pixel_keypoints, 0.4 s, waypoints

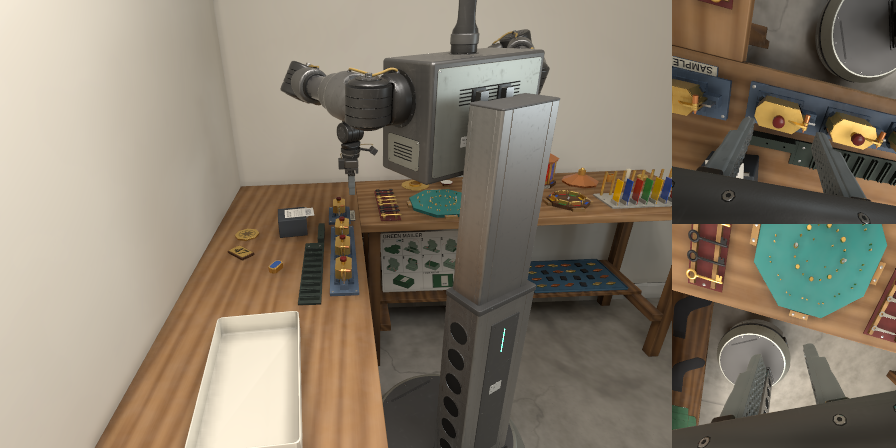R 420 -279 1636, 4 90 44, 87 -25 43, 40. L 57 -132 1558, 4 90 44, 1 44 -90, 60. Base. Camera 762, -4 -90 -43

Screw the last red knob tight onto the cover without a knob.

done
